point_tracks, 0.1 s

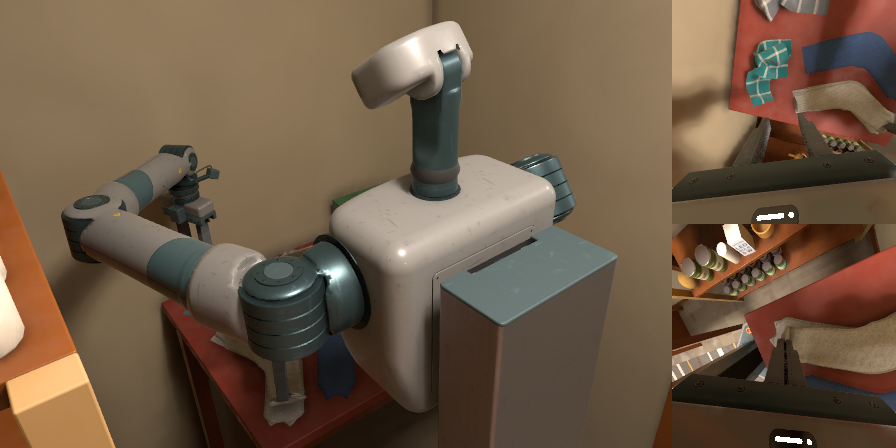R -112 359 1249, 8 96 27, -3 -27 96, 3. L -331 83 1436, 7 86 51, 83 23 -51, 52. Base. Camera 980, -7 -86 -50
0: (275.6, 341.3, 1.217)
1: (281.6, 395.6, 1.238)
2: (282.2, 389.8, 1.260)
10: (188.9, 214.3, 1.376)
11: (209.3, 260.9, 1.418)
12: (188.4, 253.3, 1.455)
base: (0.000, 0.000, 0.000)

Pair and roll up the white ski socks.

0: (276.6, 332.3, 1.250)
1: (282.0, 388.8, 1.251)
2: (282.7, 385.1, 1.272)
10: (189.1, 214.2, 1.376)
11: (209.5, 260.9, 1.419)
12: (188.6, 253.3, 1.455)
